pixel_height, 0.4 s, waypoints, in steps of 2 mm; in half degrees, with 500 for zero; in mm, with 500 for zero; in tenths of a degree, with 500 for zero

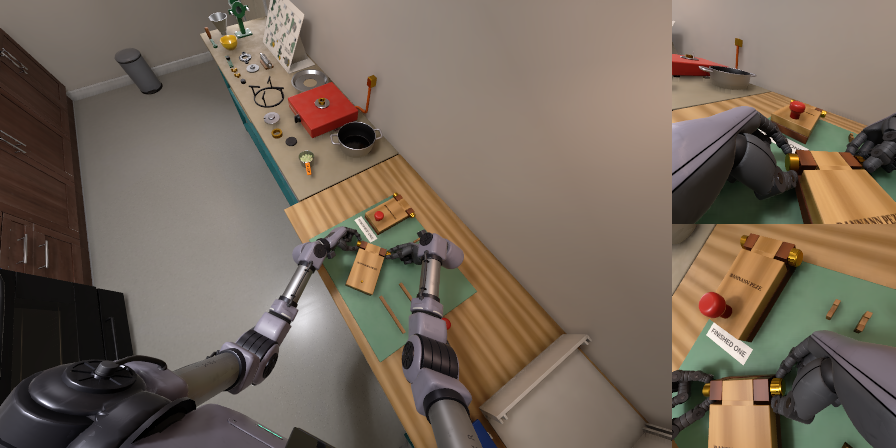R 206 820 267, -85 53 -9, 39 73 56, 11, tips 13 28 124, 22 63 125, 5 44 69, -11 40 61, -27 39 55. L 81 820 314, 77 63 -10, -23 13 -97, 11, tips 15 -28 124, 22 -64 124, 5 -43 69, -11 -41 61, -27 -38 56. Base. Camera 1720, 0 90 44, 100 0 0

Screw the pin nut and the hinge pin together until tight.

R388254450577500469503t501499500i500502500m500500503r500500503l500499503 L356242450427500531501t500500500i500498501m500500503r500501503l500500502 B500500500
